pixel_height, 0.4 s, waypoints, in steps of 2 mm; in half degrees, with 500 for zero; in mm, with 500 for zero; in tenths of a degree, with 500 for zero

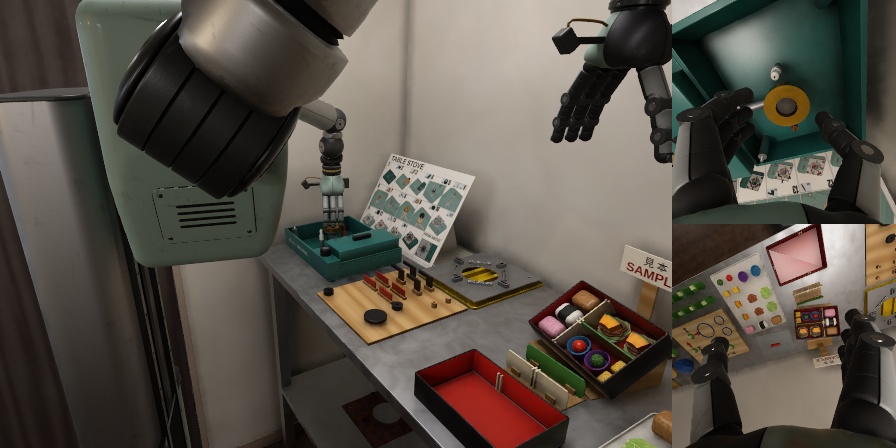R 348 98 558, 0 100 0, -20 0 98, 126, tips 0 -75 145, 23 74 147, 0 74 147, -23 74 147. L -23 470 1337, -1 100 -2, -7 2 100, 72, tips 0 46 144, 23 -42 146, 0 -44 146, -23 -42 146. Base. Camera 1432, -1 34 94, 100 3 0

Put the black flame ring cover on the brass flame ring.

R612137667 L336216495500500500498t500499500i500499500m500501500r500499500 B500500500
